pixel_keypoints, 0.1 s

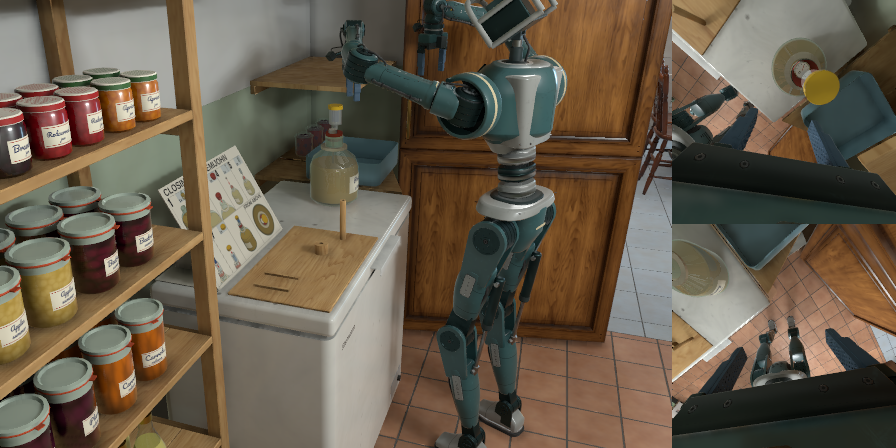R 327 -532 2170, 0 92 40, 67 -29 68, 110. L 57 -429 2097, 0 92 40, -27 -38 89, 71. Base. Camera 817, 0 -92 -40

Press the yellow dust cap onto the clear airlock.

R596215500 L528253492524305492532313491
